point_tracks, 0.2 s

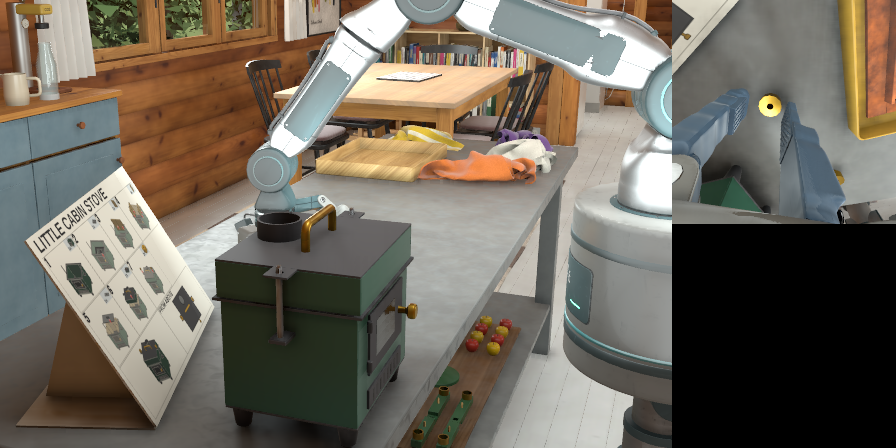R -104 142 1456, 0 96 29, 83 -16 54, 44. Base. Camera 590, 0 -96 -29
0: (273.3, 239.3, 1.421)
1: (258.5, 309.3, 1.439)
2: (290.3, 301.4, 1.474)
base: (0.000, 0.000, 0.000)

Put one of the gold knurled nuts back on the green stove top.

0: (271.5, 249.2, 1.424)
1: (256.7, 319.0, 1.442)
2: (288.5, 310.9, 1.476)
